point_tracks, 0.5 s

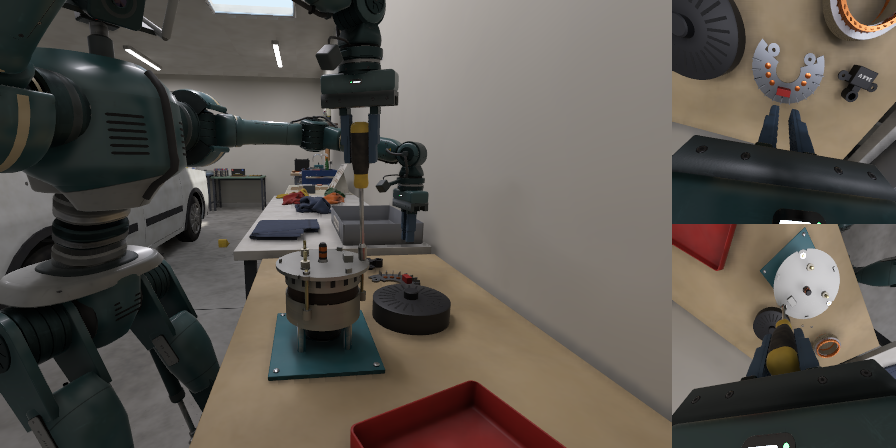R 40 -110 529, 4 95 30, -95 -6 31, 29. L 187 32 858, -1 98 19, -23 -19 95, 15. Base. Camera 327, 0 -98 -19
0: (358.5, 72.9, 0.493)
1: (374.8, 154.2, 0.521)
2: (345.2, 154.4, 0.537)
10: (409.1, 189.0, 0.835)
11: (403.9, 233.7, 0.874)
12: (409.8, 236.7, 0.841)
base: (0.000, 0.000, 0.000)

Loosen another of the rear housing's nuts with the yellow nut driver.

0: (362.6, 76.3, 0.510)
1: (367.1, 155.2, 0.544)
2: (356.3, 155.5, 0.536)
10: (409.1, 189.0, 0.835)
11: (403.9, 233.7, 0.875)
12: (409.9, 236.7, 0.841)
